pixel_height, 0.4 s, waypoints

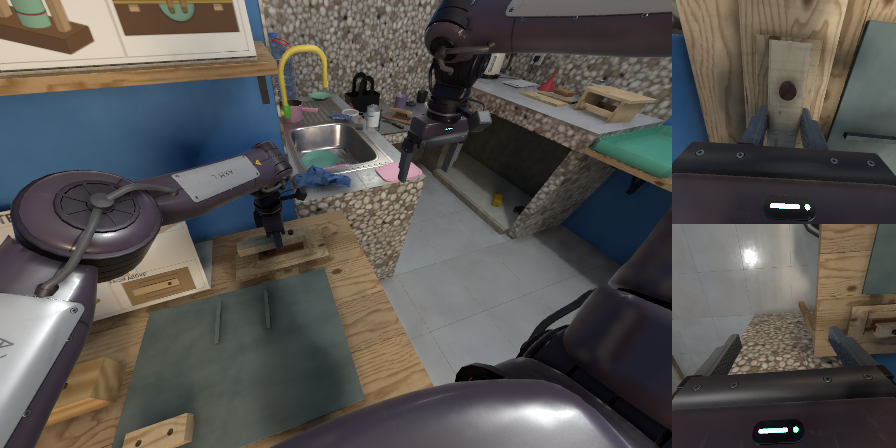R 206 283 450, 0 100 0, -94 0 -34, 110. L -173 511 438, -1 100 0, 31 0 -95, 37. Base. Camera 586, 0 71 70, 100 0 0

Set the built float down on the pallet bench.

R424170303500500500500 L277238075500500499517 B500500500
